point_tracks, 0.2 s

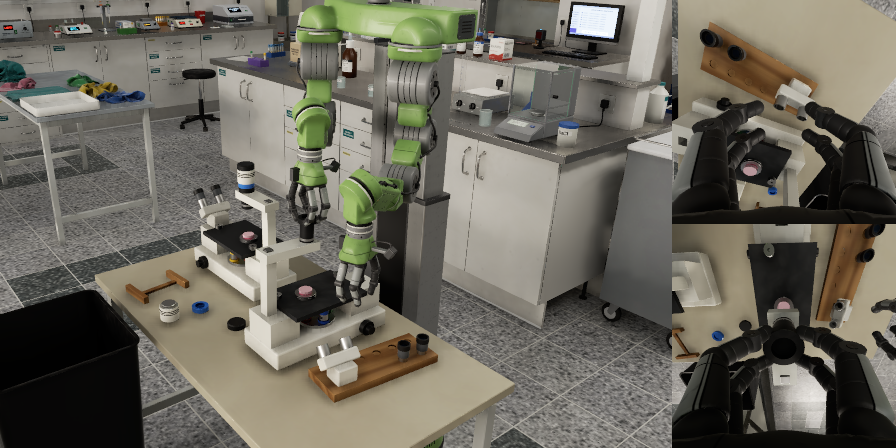R -72 -16 1614, -5 93 36, 62 32 -72, 24, tips 20 -19 145, 18 21 145, -18 19 146, -18 -20 145. L 50 160 1496, -1 92 39, -51 33 -79, 45, tips 18 31 147, 18 -30 147, -18 -31 147, -18 31 147. Base. Camera 976, 2 -92 -39
0: (308.1, 170.3, 1.570)
1: (301.1, 213.8, 1.629)
2: (311.4, 219.2, 1.598)
3: (0.020, -0.019, 0.145)
4: (0.018, 0.021, 0.145)
5: (-0.018, 0.019, 0.146)
6: (-0.018, -0.020, 0.145)
10: (358.1, 245.0, 1.449)
11: (349.6, 297.9, 1.470)
12: (363.3, 286.3, 1.522)
13: (0.018, 0.031, 0.147)
14: (0.018, -0.030, 0.147)
15: (-0.018, -0.031, 0.147)
16: (-0.018, 0.031, 0.147)
base: (0.000, 0.000, 0.000)

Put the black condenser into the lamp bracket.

0: (308.0, 170.2, 1.570)
1: (302.8, 214.6, 1.624)
2: (309.6, 218.1, 1.604)
3: (0.016, 0.011, 0.129)
4: (0.021, -0.023, 0.117)
5: (-0.015, -0.024, 0.118)
6: (-0.015, 0.023, 0.117)
10: (358.2, 245.1, 1.449)
11: (349.7, 298.1, 1.470)
12: (363.5, 286.4, 1.522)
13: (0.018, 0.030, 0.147)
14: (0.018, -0.030, 0.146)
15: (-0.018, -0.030, 0.147)
16: (-0.018, 0.030, 0.147)
